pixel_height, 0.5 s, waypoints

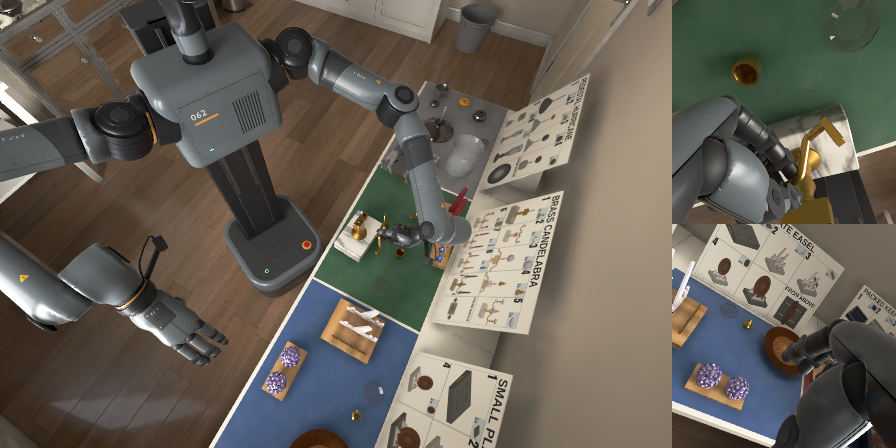R -280 674 109, 0 100 0, 78 0 -63, 96, tips 17 -13 122, 29 106 123, 6 107 125, -18 107 121. L 137 865 406, -91 23 33, -29 -95 -12, 3, tips 16 -37 123, 24 -56 125, 6 -56 124, -14 -43 57. Base. Camera 996, 0 89 45, 100 0 0

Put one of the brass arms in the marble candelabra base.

R198325323t500500500i500500500m500500500r500500500 L384228141484505464497t502484494i499510496m500507497r500501501 B500500500
